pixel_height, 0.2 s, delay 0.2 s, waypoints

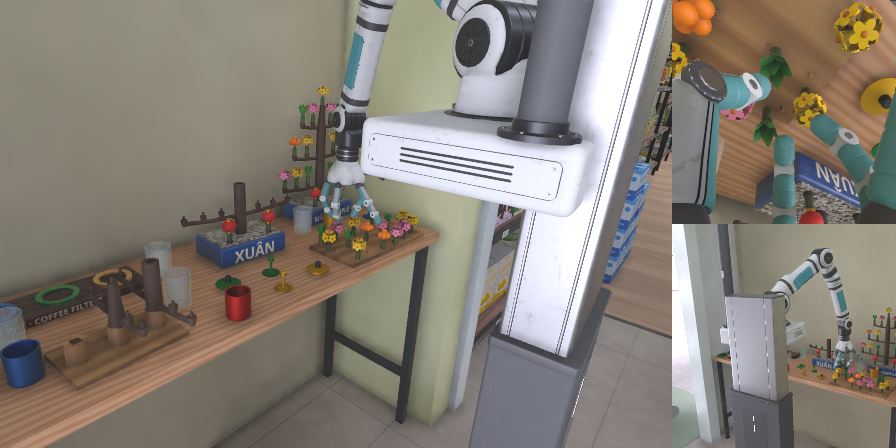R 41 387 1135, 0 100 0, -88 0 -48, 44, tips 0 -30 147, 113 -36 130, 18 24 147, -17 24 147, -112 -36 129. Base. Camera 500, 2 34 94, 100 -5 0

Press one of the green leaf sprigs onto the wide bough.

R349220093500492500499t500500500i500500500m500500499r500500499l501500501 B500501500
